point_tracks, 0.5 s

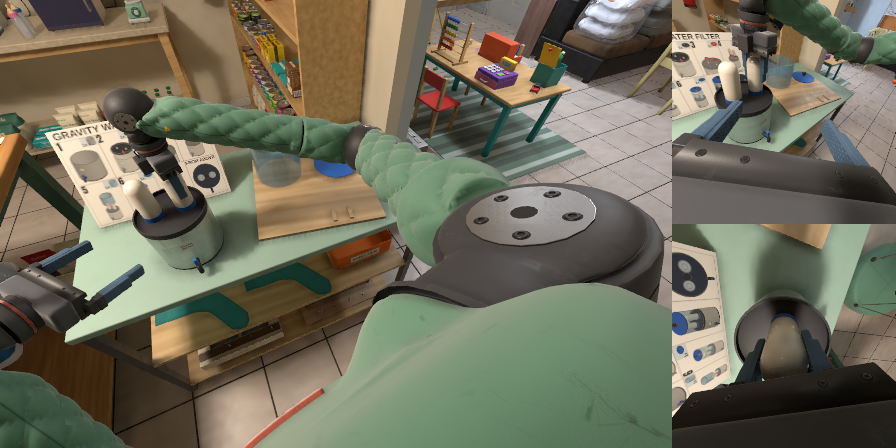R -405 -91 724, 0 63 78, 70 56 -45, 47. L -404 64 508, 34 -51 79, 92 34 -18, 110. Base. Camera 731, 0 -63 -78
0: (152.3, 147.7, 0.631)
1: (169.9, 180.7, 0.740)
2: (181.7, 193.9, 0.709)
10: (27.6, 309.5, 0.413)
11: (137.2, 272.6, 0.496)
12: (80.4, 246.4, 0.520)
base: (0.000, 0.000, 0.000)

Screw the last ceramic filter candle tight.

0: (152.8, 148.8, 0.634)
1: (174.3, 178.4, 0.749)
2: (177.7, 198.4, 0.704)
10: (27.8, 309.1, 0.413)
11: (137.3, 272.4, 0.496)
12: (80.6, 246.2, 0.520)
